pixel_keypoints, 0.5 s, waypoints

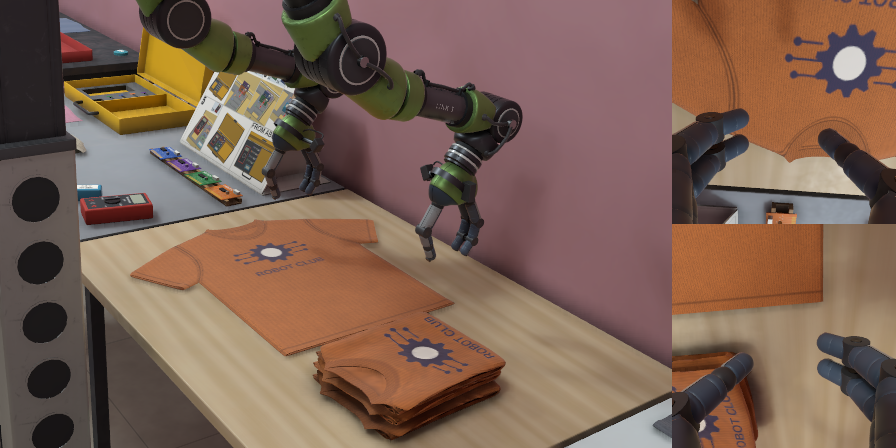R 187 42 1549, -6 92 39, 81 -18 55, 50, tips 0 -33 145, 12 34 146, -12 34 146. L -90 -71 1841, -6 92 39, -81 18 -55, 55, tips 0 36 145, 12 -36 146, -12 -36 146. Base. Camera 770, 6 -92 -39

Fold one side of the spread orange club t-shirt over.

R589445521566548520598535521t500498501i500500501m500500501 L453346526437433527465425524t500500501i500502500m500502500 B500500500
